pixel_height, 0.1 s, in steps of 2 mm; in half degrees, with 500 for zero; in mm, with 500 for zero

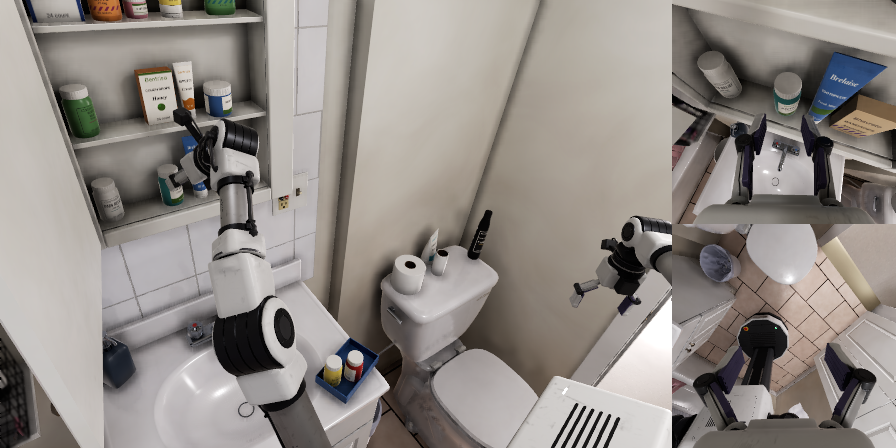R 659 673 636, 0 100 0, 98 0 -18, 96. L -280 448 724, -60 64 48, 62 0 78, 45. Camera 1867, 4 60 80, 100 -7 0

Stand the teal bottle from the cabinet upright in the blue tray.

R596307597 L175175708505511504500
